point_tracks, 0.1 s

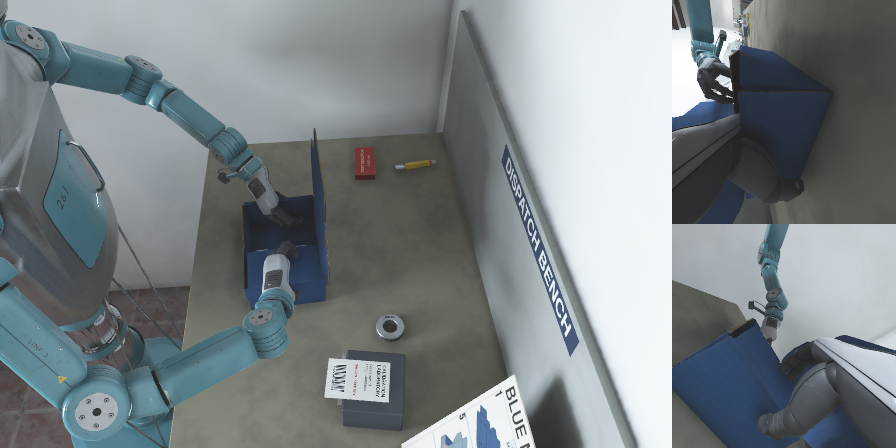R -91 104 1175, 30 9 95, -16 -98 15, 62, tips 15 8 124, 22 85 125, 4 86 125. L -100 -23 1364, 69 36 63, -22 -73 65, 32, tips 15 -23 124, 21 -70 126, 4 -70 125. Base. Camera 1046, -3 -65 -76
0: (266.6, 272.7, 1.061)
1: (293.6, 293.2, 1.169)
2: (287.7, 253.6, 1.181)
3: (0.015, 0.008, 0.124)
4: (0.022, 0.085, 0.125)
5: (0.004, 0.086, 0.125)
10: (254.0, 193.8, 1.289)
11: (291.5, 205.7, 1.381)
12: (295.1, 221.1, 1.347)
13: (0.015, -0.023, 0.124)
14: (0.021, -0.070, 0.126)
15: (0.004, -0.070, 0.125)
base: (0.000, 0.000, 0.000)

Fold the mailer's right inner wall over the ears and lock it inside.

0: (270.0, 264.7, 1.068)
1: (294.1, 292.8, 1.170)
2: (289.0, 254.0, 1.191)
4: (0.022, 0.085, 0.126)
10: (253.9, 196.2, 1.296)
11: (291.7, 207.2, 1.387)
12: (295.3, 222.7, 1.353)
14: (0.021, -0.069, 0.126)
15: (0.004, -0.071, 0.126)
